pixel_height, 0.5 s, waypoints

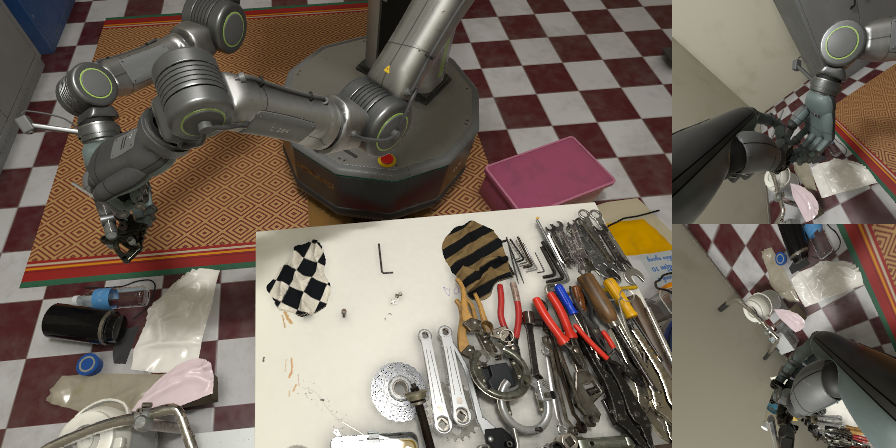R -364 583 340, 38 -1 -92, -11 99 -5, 2, tips 18 45 147, 25 65 149, 5 63 149, -15 61 144, -33 62 130. L -292 525 369, -8 100 0, 99 8 9, 0, tips 39 -93 112, 34 -131 145, 6 -48 76, -12 -45 70, -26 -45 65. Camera 830, -1 85 52, 100 1 0

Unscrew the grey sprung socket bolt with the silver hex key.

R113234247500500500498t502535484i499477489m501490495r501496498l500500500 L129233307500500501500t500500500i500499498m500500500r500500500l500500500
